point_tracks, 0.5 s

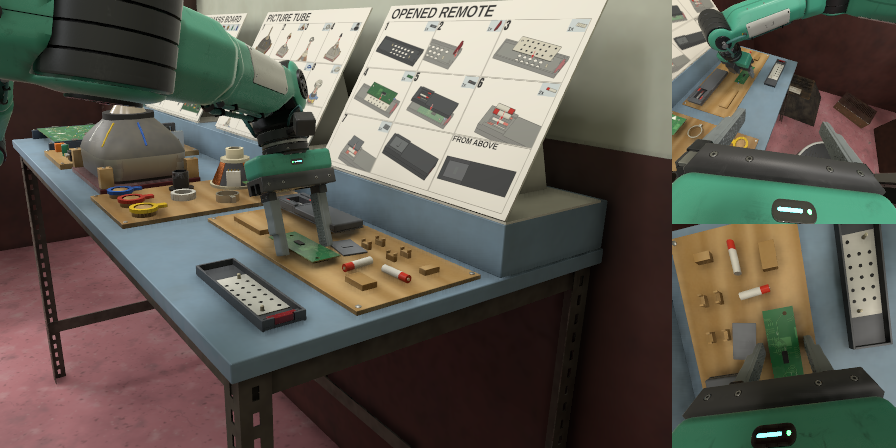R -44 25 826, 19 98 0, -83 16 -53, 57. L -402 -219 855, 59 72 -37, -71 25 -66, 110. Camera 292, 0 -95 -30
0: (285.7, 154.1, 0.826)
1: (326.8, 236.4, 0.846)
2: (277.5, 246.6, 0.805)
10: (13.5, 15.0, 0.899)
11: (-2.7, 70.2, 0.812)
12: (92.6, 62.8, 0.898)

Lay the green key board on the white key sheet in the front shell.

0: (285.7, 149.7, 0.824)
1: (326.7, 232.3, 0.845)
2: (277.3, 242.2, 0.804)
10: (13.8, 15.2, 0.899)
11: (-2.3, 70.4, 0.813)
12: (92.9, 62.9, 0.898)
